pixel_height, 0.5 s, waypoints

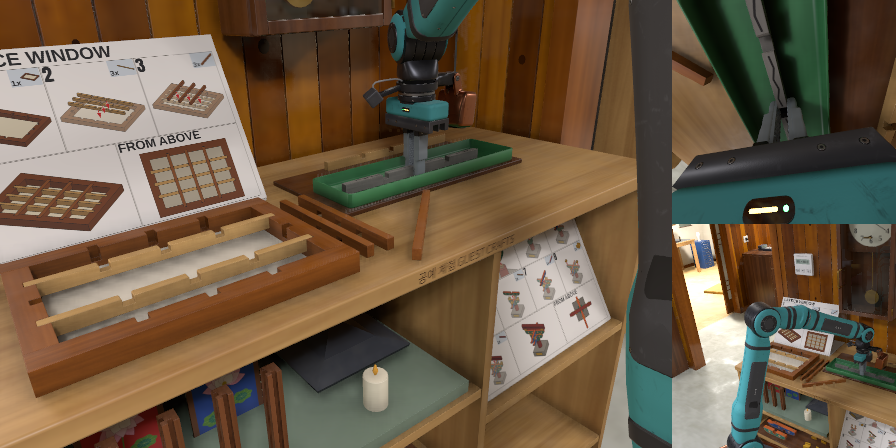R 132 280 913, 0 100 0, -58 0 81, 11. Camera 307, -2 39 92, 100 4 0

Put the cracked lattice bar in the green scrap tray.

R414166027500499500513
